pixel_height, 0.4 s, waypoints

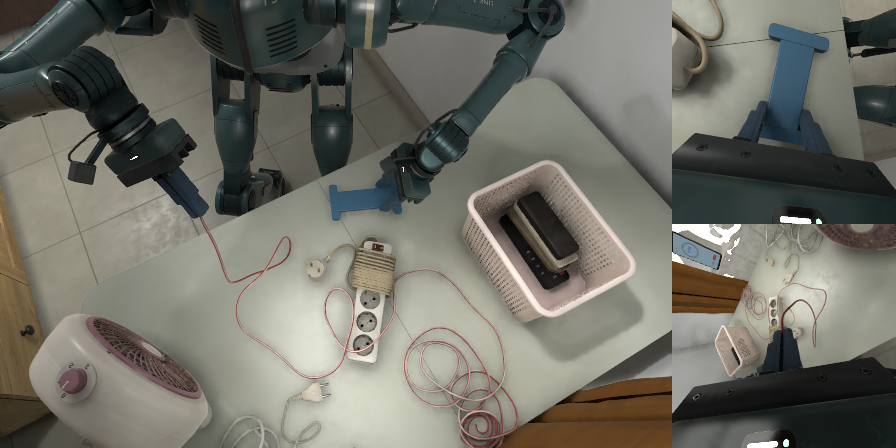R -205 596 286, 48 75 -45, -84 54 1, 2. L 93 896 455, -47 88 -6, -11 1 99, 46. Camera 911, -1 92 40, 100 1 0

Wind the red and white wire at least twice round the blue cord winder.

R210211306459453507498 L383194016500500500490
